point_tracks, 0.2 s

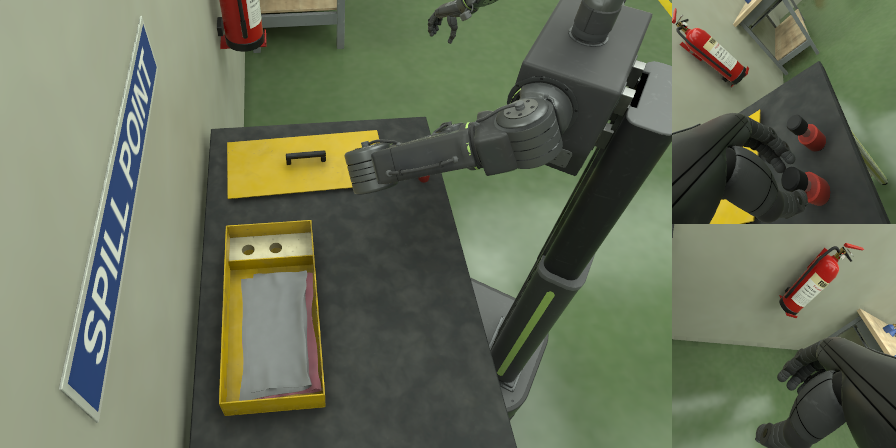R 302 -539 1567, 0 60 80, -78 -50 38, 45, tips 12 10 105, 18 68 105, 3 68 106, -10 68 102, -23 70 91. L 246 -165 1482, 0 60 80, 44 72 -54, 26, tips 13 -19 104, 20 -58 105, 5 -57 105, -8 -34 55, -18 -33 50. Base. Camera 1152, 1 -60 -80
0: (447.5, -4.3, 1.471)
1: (450.1, 39.1, 1.555)
2: (430.9, 30.6, 1.579)
3: (0.012, 0.010, 0.105)
4: (0.018, 0.068, 0.105)
5: (0.003, 0.068, 0.106)
6: (-0.010, 0.068, 0.102)
7: (-0.023, 0.070, 0.091)
10: (432.1, 129.4, 1.386)
11: (430.3, 167.6, 1.469)
12: (421.3, 156.4, 1.494)
13: (0.013, -0.019, 0.104)
14: (0.020, -0.058, 0.105)
15: (0.005, -0.057, 0.105)
16: (-0.008, -0.034, 0.055)
17: (-0.018, -0.033, 0.050)
base: (0.000, 0.000, 0.000)

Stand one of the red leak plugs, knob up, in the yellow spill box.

0: (447.5, -4.3, 1.471)
1: (450.1, 39.1, 1.555)
2: (431.0, 30.6, 1.579)
6: (-0.011, 0.068, 0.102)
10: (431.7, 131.4, 1.390)
11: (429.3, 168.7, 1.476)
12: (421.6, 159.1, 1.497)
13: (0.013, -0.021, 0.104)
14: (0.020, -0.054, 0.105)
15: (0.005, -0.052, 0.105)
16: (-0.009, -0.034, 0.056)
